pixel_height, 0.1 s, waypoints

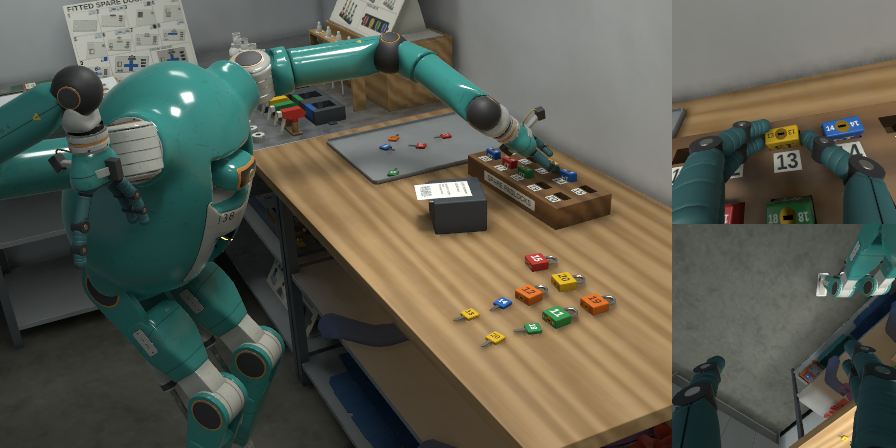R -396 565 1143, 0 100 0, 39 0 92, 126, tips 0 -75 146, 12 74 147, -12 74 147. L 424 748 1739, 68 65 33, 26 21 -94, 36, tips 0 27 144, 12 -23 145, -12 -30 147. Base. Camera 818, -3 45 89, 100 8 0

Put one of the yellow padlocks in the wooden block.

R110235254 L547150097500501499504t500504501i500496501m500500500 B500500500
